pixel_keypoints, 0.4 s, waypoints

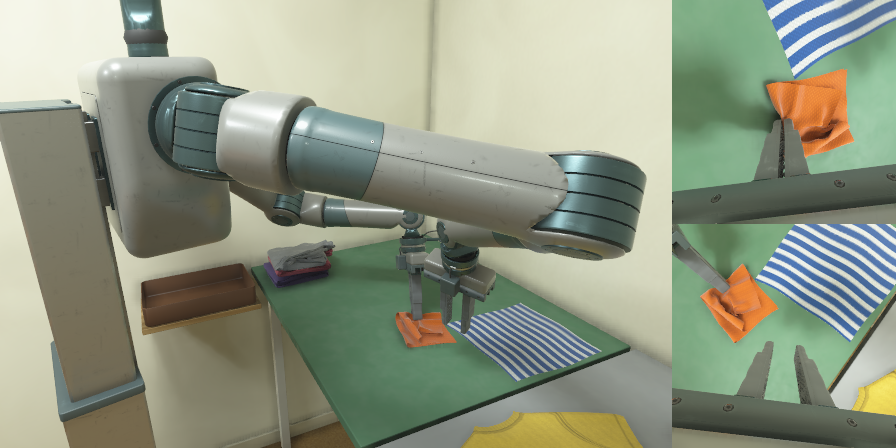R 256 208 960, 13 79 60, 76 31 -57, 31. L 211 237 1181, 6 100 3, 8 3 -100, 3. Base. Camera 1414, -3 -94 -33

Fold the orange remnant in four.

R613596508603634520619658516 L577565504580634504578633497 B500500500
